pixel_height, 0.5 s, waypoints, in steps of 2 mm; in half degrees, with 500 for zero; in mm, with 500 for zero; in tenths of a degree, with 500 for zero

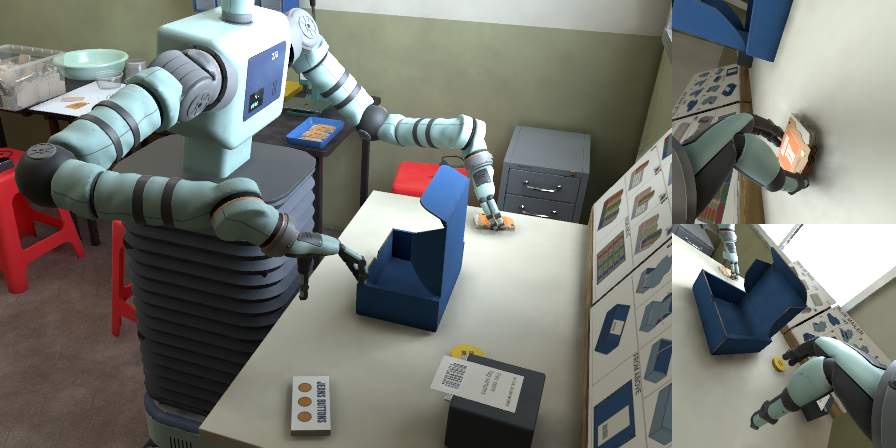R 2 550 834, 24 97 4, 95 -24 18, 78, tips 13 -6 105, 18 85 106, 3 85 105. L 369 666 1290, 47 88 -4, 9 0 100, 53, tips 13 -9 105, 17 -75 106, 3 -74 105. Base. Camera 1462, 1 47 88, 100 -2 0

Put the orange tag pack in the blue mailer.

R331284456500500500499t500500500i500500500m500500500 L497196424500500500483t500487499i500509500m501507500 B500500500
